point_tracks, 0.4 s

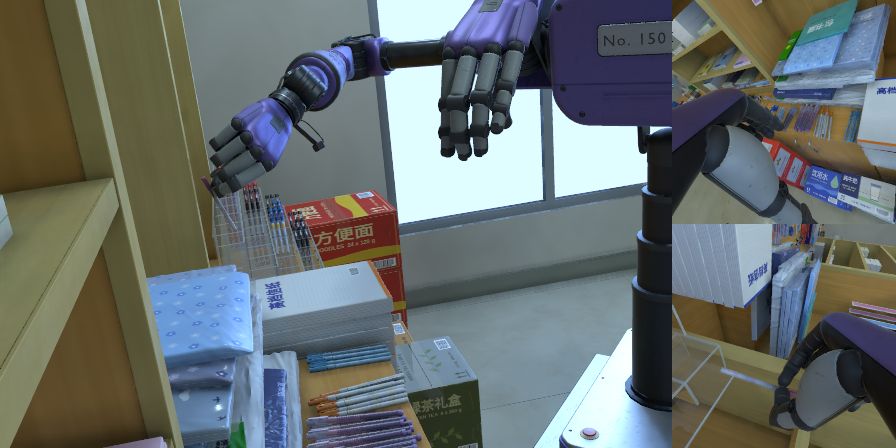R -273 -73 1598, -79 61 6, 16 30 -94, 0, tips 28 67 197, 32 94 198, 11 79 109, -18 75 98, -39 73 89. L 246 -161 1241, 12 94 32, 58 -33 75, 168, tips 26 19 216, 37 -182 218, 7 -183 219, -22 -184 213, -49 -181 180. Camera 1451, -12 -94 -32
0: (253.8, 156.3, 1.590)
1: (211.0, 188.6, 1.607)
2: (211.0, 191.0, 1.589)
3: (0.028, 0.067, 0.197)
4: (0.032, 0.094, 0.198)
5: (0.011, 0.079, 0.109)
6: (-0.018, 0.075, 0.098)
7: (-0.039, 0.073, 0.089)
10: (475.0, 57.8, 1.203)
11: (501.7, 117.0, 1.311)
12: (454.0, 142.3, 1.171)
13: (0.026, 0.019, 0.216)
14: (0.037, -0.182, 0.218)
15: (0.007, -0.183, 0.219)
16: (-0.022, -0.184, 0.213)
17: (-0.049, -0.181, 0.180)

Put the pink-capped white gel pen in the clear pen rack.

0: (257.0, 179.1, 1.604)
1: (213.5, 209.9, 1.619)
2: (213.6, 212.4, 1.600)
3: (0.029, 0.079, 0.191)
4: (0.034, 0.083, 0.192)
5: (0.011, 0.079, 0.110)
6: (-0.018, 0.076, 0.098)
7: (-0.038, 0.073, 0.089)
10: (474.8, 58.0, 1.203)
11: (501.5, 117.3, 1.311)
12: (453.8, 142.5, 1.171)
